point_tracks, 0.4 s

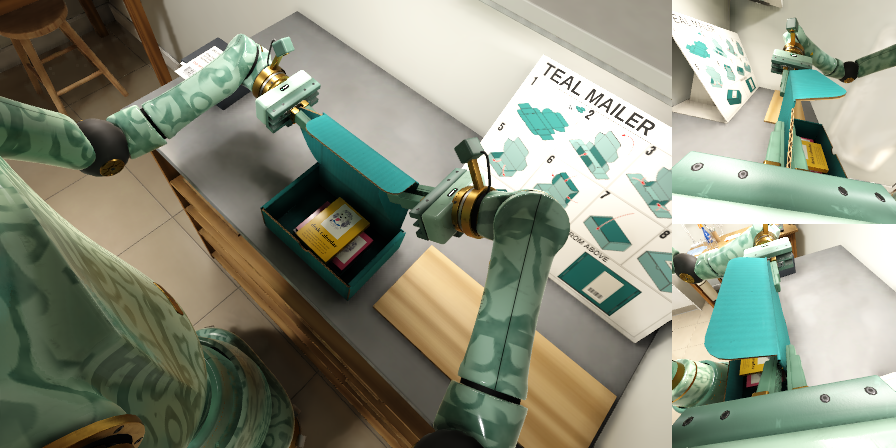R 100 -49 620, -62 -23 75, 70 -60 39, 8. L -16 -150 670, 71 68 -18, -69 62 -38, 2. Base. Camera 675, 4 -48 -88
0: (463.6, 207.5, 0.530)
1: (392.4, 197.4, 0.614)
2: (403.7, 187.2, 0.625)
10: (278.0, 91.6, 0.691)
11: (321.1, 138.9, 0.665)
12: (330.3, 131.9, 0.674)
base: (0.000, 0.000, 0.000)

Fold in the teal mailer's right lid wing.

0: (461.3, 206.8, 0.531)
1: (390.6, 196.1, 0.616)
2: (402.0, 186.1, 0.627)
10: (279.3, 93.6, 0.692)
11: (317.1, 144.8, 0.662)
12: (335.8, 130.7, 0.679)
